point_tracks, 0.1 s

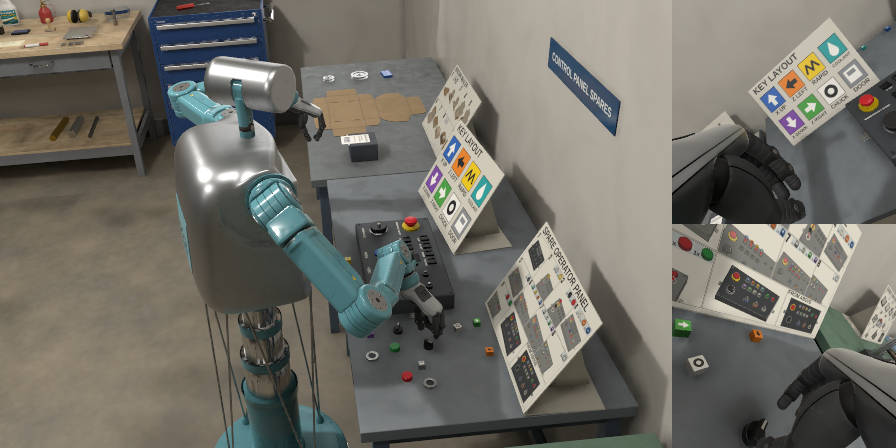R 242 277 1895, 6 85 53, 69 35 -64, 21, tips 15 22 125, 15 72 125, 6 43 74. L -75 -279 2330, 6 84 53, -95 22 -24, 8, tips 15 -35 125, 24 -58 125, 6 -59 126. Base. Camera 1304, -6 -85 -53
0: (428.2, 292.7, 1.832)
1: (421.7, 325.8, 1.908)
2: (433.7, 332.8, 1.882)
3: (0.015, 0.022, 0.125)
4: (0.015, 0.072, 0.125)
5: (0.006, 0.043, 0.074)
10: (308.7, 100.9, 2.266)
11: (307.5, 136.7, 2.326)
12: (315.9, 135.0, 2.333)
13: (0.015, -0.035, 0.125)
14: (0.024, -0.058, 0.125)
15: (0.006, -0.059, 0.126)
base: (0.000, 0.000, 0.000)

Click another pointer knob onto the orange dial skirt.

0: (428.0, 296.2, 1.839)
1: (421.8, 329.4, 1.915)
2: (433.6, 336.4, 1.888)
3: (0.015, 0.021, 0.125)
4: (0.016, 0.072, 0.125)
5: (0.006, 0.044, 0.074)
10: (308.7, 100.9, 2.266)
11: (307.4, 136.7, 2.326)
12: (316.0, 135.0, 2.333)
13: (0.015, -0.035, 0.124)
14: (0.024, -0.059, 0.126)
